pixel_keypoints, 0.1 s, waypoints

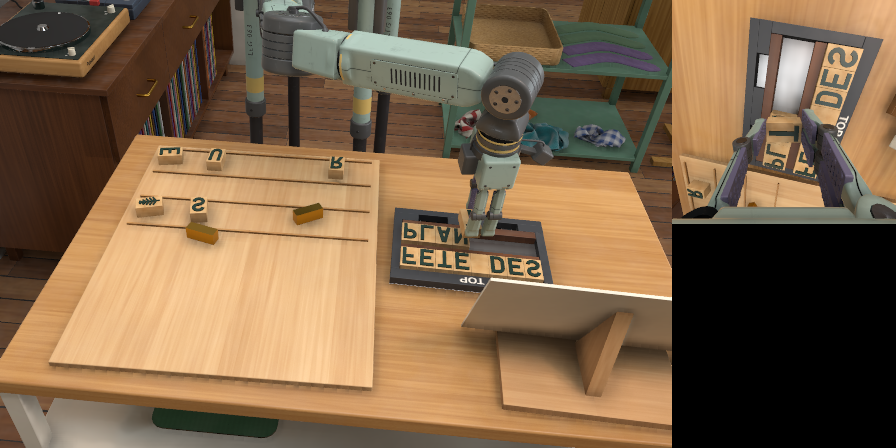R 226 -16 1040, -3 68 73, 6 74 -68, 44. Base. Camera 728, 3 -77 -64

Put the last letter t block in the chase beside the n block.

R670409510653472507654510512 B500500500
